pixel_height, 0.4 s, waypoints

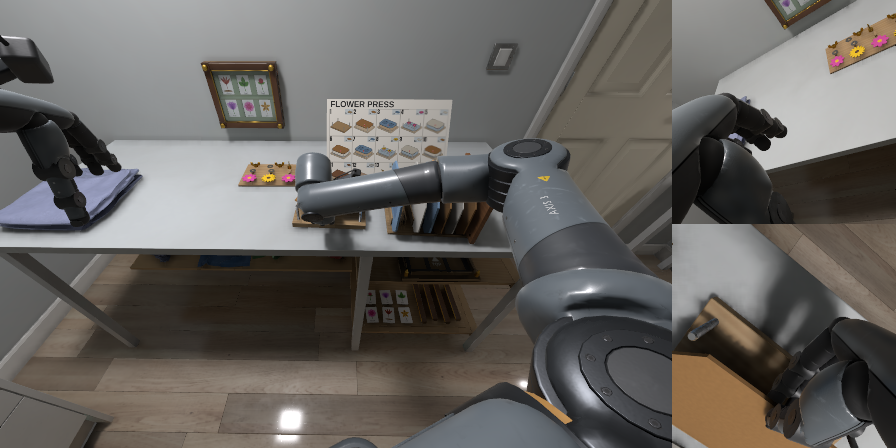R -21 463 571, 4 45 89, 0 89 -45, 0, tips 17 39 124, 24 54 125, 6 54 124, -14 43 56. L -317 191 272, 0 100 0, 37 0 -93, 96, tips 17 13 122, 29 -106 123, 6 -107 125, -18 -107 121. Base. Head -22 43. Camera 546, 0 69 73, 100 0 0

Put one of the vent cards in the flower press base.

R328204082500500500505t500497500i500504500m500504500r500499500 L090185356 B500500500
